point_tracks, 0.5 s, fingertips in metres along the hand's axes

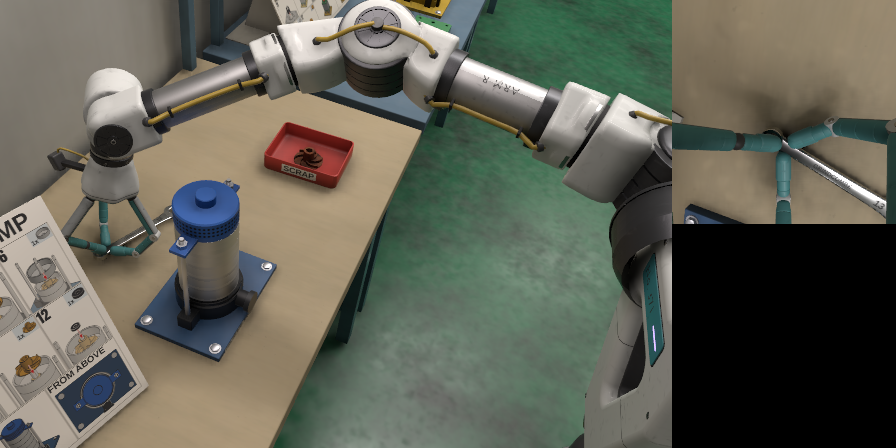R -377 61 1009, -25 78 57, 59 -35 73, 9, tips 0 -9 164, 10 5 166, -10 5 166. Base. Camera 1573, 12 -69 -71
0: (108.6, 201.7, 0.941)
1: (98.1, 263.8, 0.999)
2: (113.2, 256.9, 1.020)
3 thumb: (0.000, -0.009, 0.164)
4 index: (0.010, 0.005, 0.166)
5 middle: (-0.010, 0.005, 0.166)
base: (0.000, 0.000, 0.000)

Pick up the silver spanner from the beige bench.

0: (106.8, 190.8, 0.924)
1: (98.6, 253.5, 0.985)
2: (109.2, 248.8, 1.000)
3 thumb: (0.000, -0.011, 0.166)
4 index: (0.007, 0.004, 0.165)
5 middle: (-0.006, 0.004, 0.164)
